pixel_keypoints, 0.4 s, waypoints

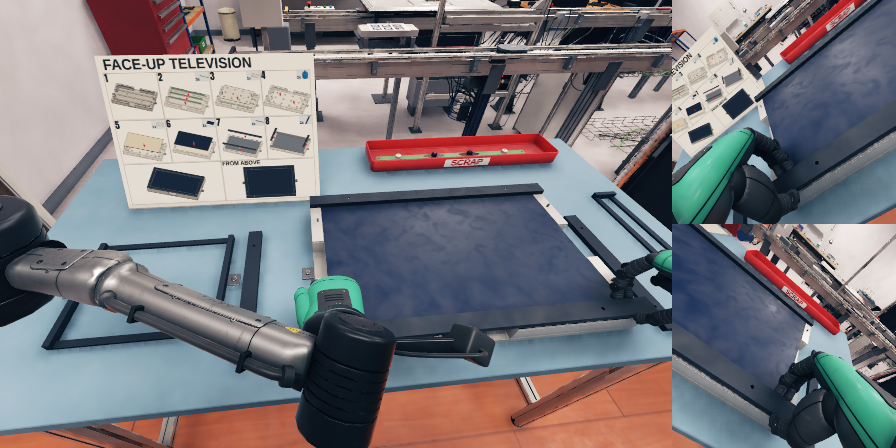R 438 118 440, -2 66 75, -10 -75 65, 21, tips 15 28 124, 23 64 125, 6 65 125, -10 42 56, -22 42 51. L 9 146 406, -1 66 75, 11 75 -65, 21, tips 16 -28 124, 24 -64 125, 6 -64 125, -11 -42 56, -22 -42 51. Base. Head -6 40. Camera 445, 1 -70 -72

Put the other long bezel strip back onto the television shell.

R864551505801632516787607494t501516495i499491497m499493497r500500500l501500501 L507594507506673517504645494t501484496i499508498m499508497r500500500l501501500 B500500500 E500499
